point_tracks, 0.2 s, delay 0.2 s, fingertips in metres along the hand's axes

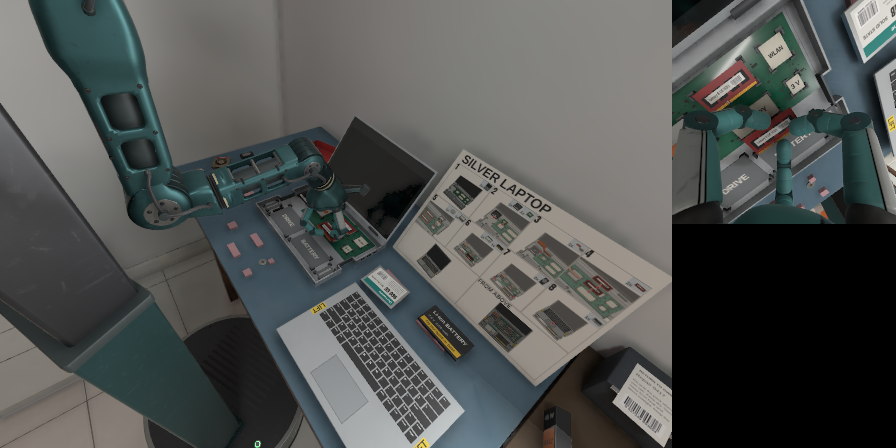R -13 27 779, 8 84 54, -46 51 -72, 27, tips 0 -26 137, 13 8 133, -21 12 137. Base. Camera 1419, 8 -69 -72
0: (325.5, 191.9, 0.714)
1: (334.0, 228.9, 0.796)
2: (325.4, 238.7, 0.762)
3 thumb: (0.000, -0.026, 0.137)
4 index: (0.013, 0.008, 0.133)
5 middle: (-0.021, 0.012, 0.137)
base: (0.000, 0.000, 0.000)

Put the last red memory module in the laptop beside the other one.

0: (329.7, 189.6, 0.738)
1: (335.8, 226.7, 0.816)
2: (330.7, 233.3, 0.792)
3 thumb: (0.000, -0.020, 0.134)
5 middle: (-0.013, 0.008, 0.133)
